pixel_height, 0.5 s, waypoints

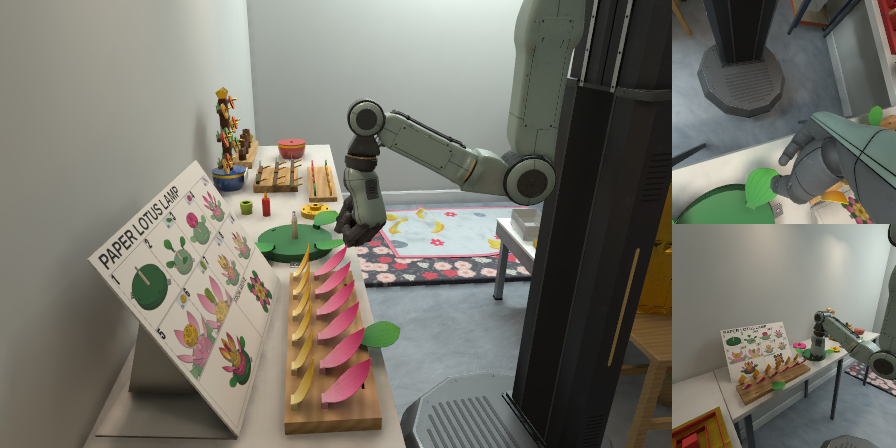R 19 441 999, -49 79 36, 51 60 -62, 7, tips 20 37 149, 21 75 150, 8 52 89, -13 49 79. Base. Camera 517, 0 38 92, 100 0 0

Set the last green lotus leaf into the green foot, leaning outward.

R348222106499501509499t500500500i500499500m500500501r500500500
